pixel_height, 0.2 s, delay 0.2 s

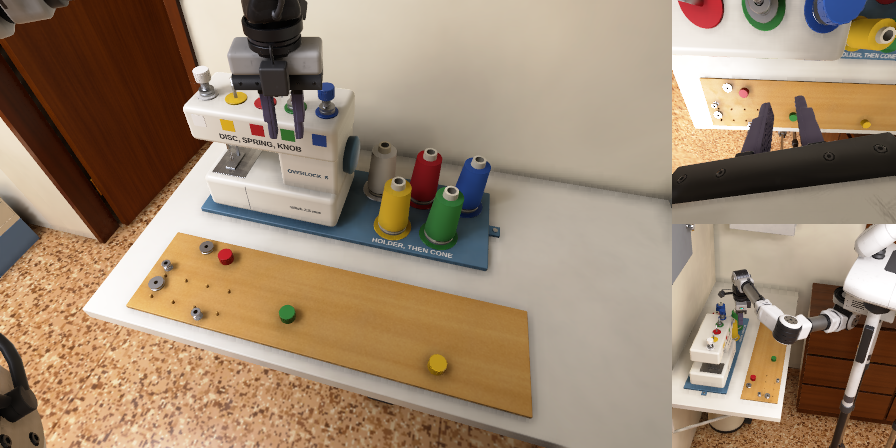R -76 326 462, 0 100 0, 100 0 -1, 26. Base. Camera 588, -1 76 65, 100 1 0

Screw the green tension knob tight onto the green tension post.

R284201185500470500511 B500500500
